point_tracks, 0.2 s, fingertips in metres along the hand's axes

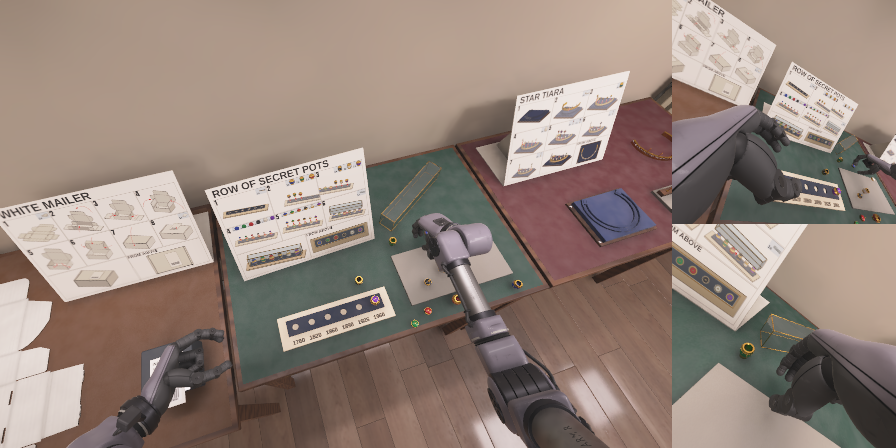R 257 49 920, -3 48 87, -33 -83 45, 28, tips 15 26 125, 22 68 125, 5 68 125, -11 40 66, -27 38 59. L -226 247 597, 83 -9 54, 47 62 -62, 48, tips 15 -16 124, 23 -78 126, 5 -78 125, -11 -40 66, -27 -38 59. Base. Head -17 60. Camera 877, 0 -50 -87
0: (432.6, 219.5, 0.815)
1: (424.1, 246.1, 0.909)
2: (416.9, 232.5, 0.931)
3 thumb: (0.015, 0.026, 0.125)
4 index: (0.022, 0.068, 0.125)
5 middle: (0.005, 0.068, 0.125)
6 ring: (-0.011, 0.040, 0.066)
7 little: (-0.027, 0.038, 0.059)
10: (147.5, 371.4, 0.532)
11: (223.6, 365.7, 0.576)
12: (215.4, 335.0, 0.619)
13 thumb: (0.015, -0.016, 0.124)
14 index: (0.023, -0.078, 0.126)
15 middle: (0.005, -0.078, 0.125)
16 ring: (-0.011, -0.040, 0.066)
17 little: (-0.027, -0.038, 0.059)
base: (0.000, 0.000, 0.000)
head: (-0.300, 1.050)

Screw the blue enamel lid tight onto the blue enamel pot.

0: (439.6, 209.3, 0.839)
1: (429.8, 236.6, 0.933)
2: (425.8, 223.2, 0.956)
4 index: (0.022, 0.068, 0.126)
6 ring: (-0.012, 0.040, 0.066)
10: (147.5, 371.1, 0.532)
11: (223.6, 365.5, 0.576)
12: (215.3, 334.8, 0.619)
13 thumb: (0.015, -0.015, 0.124)
14 index: (0.023, -0.079, 0.126)
